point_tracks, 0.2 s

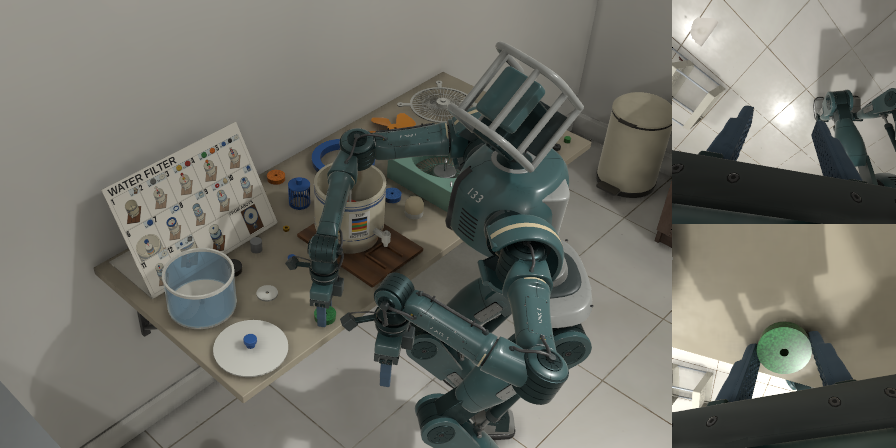R -28 217 2165, 0 77 64, 21 -62 75, 53. L 105 288 1785, -2 76 65, 21 -63 75, 64. Base. Camera 2297, 0 -76 -64
0: (323.2, 276.1, 2.088)
1: (320.4, 322.6, 2.137)
2: (326.9, 301.6, 2.192)
10: (390.6, 324.9, 1.708)
11: (390.7, 350.4, 1.817)
12: (383.8, 381.9, 1.754)
base: (0.000, 0.000, 0.000)

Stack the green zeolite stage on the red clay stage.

0: (323.3, 276.0, 2.088)
1: (320.6, 321.8, 2.139)
2: (326.7, 302.4, 2.190)
